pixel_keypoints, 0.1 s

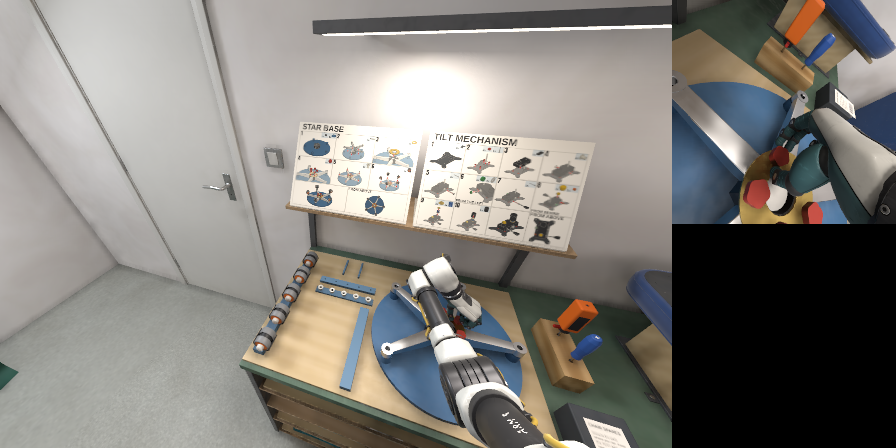R 403 313 772, 0 82 58, 93 22 -30, 28, tips 14 26 124, 24 69 126, 6 69 125, -10 41 66, -21 39 60. Base. Head -13 35. Camera 816, 0 -81 -58

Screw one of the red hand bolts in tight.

R634606497614641487629641509t500500500i500500500m500500500r500500500l500500500 B500500500
